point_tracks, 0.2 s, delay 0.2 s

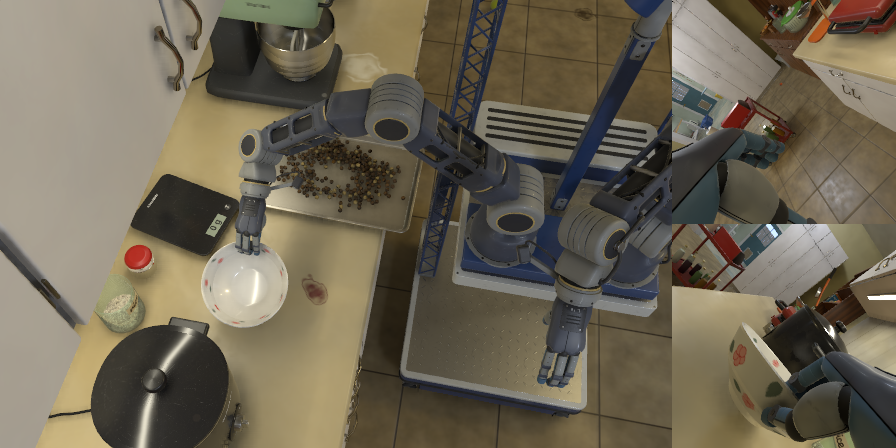R -174 53 1405, -7 77 64, -17 62 -77, 0, tips 13 33 104, 18 43 106, 3 44 105, -10 47 102. L 334 198 1036, 1 52 86, 20 -84 50, 81, tips 13 10 103, 18 -89 104, 3 -89 105, -11 -90 102. Camera 1341, -1 -52 -86
0: (253.1, 203.7, 1.329)
1: (255.1, 244.7, 1.412)
2: (252.6, 250.7, 1.397)
3: (0.013, 0.033, 0.104)
4: (0.018, 0.043, 0.106)
5: (0.003, 0.044, 0.105)
6: (-0.010, 0.047, 0.102)
10: (568.0, 318.6, 0.934)
11: (546.8, 319.1, 1.062)
12: (544.6, 378.7, 1.011)
13: (0.013, 0.010, 0.103)
14: (0.018, -0.089, 0.104)
15: (0.003, -0.089, 0.105)
16: (-0.011, -0.090, 0.102)

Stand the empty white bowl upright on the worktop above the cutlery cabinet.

0: (255.2, 219.1, 1.375)
1: (253.2, 266.7, 1.434)
2: (250.7, 271.0, 1.416)
3: (0.016, 0.066, 0.085)
4: (0.015, 0.020, 0.093)
5: (0.004, 0.038, 0.101)
6: (-0.010, 0.043, 0.101)
10: (568.2, 318.6, 0.934)
11: (547.0, 319.2, 1.062)
12: (544.8, 378.8, 1.011)
